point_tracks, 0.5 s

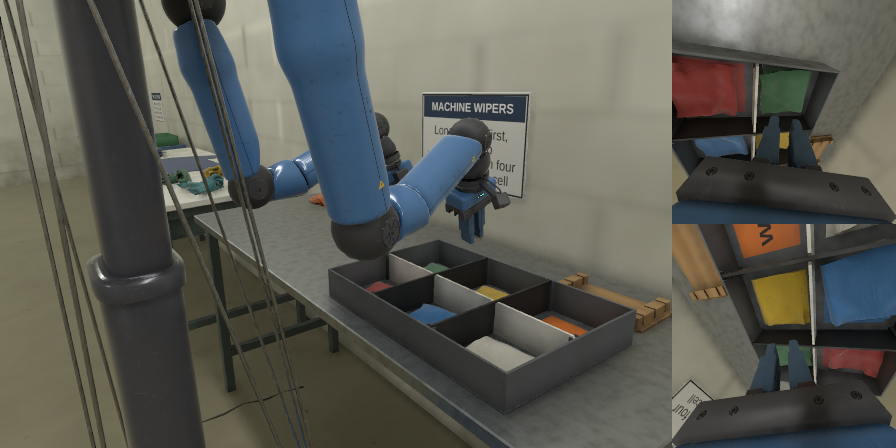R 285 19 1019, 19 78 59, -80 48 -37, 17. L 177 -26 1189, 40 88 25, 80 -47 37, 17. Base. Camera 512, -5 -96 -29
0: (469.6, 184.7, 0.948)
1: (477.3, 228.1, 1.026)
2: (465.1, 236.6, 1.013)
10: (389.0, 167.8, 1.159)
11: (413.1, 209.0, 1.196)
12: (401.9, 216.0, 1.182)
base: (0.000, 0.000, 0.000)

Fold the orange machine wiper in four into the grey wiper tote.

0: (469.4, 184.7, 0.950)
1: (477.1, 228.1, 1.027)
2: (465.0, 236.5, 1.014)
10: (388.9, 168.0, 1.160)
11: (413.0, 209.2, 1.197)
12: (401.8, 216.2, 1.183)
base: (0.007, 0.098, 0.000)
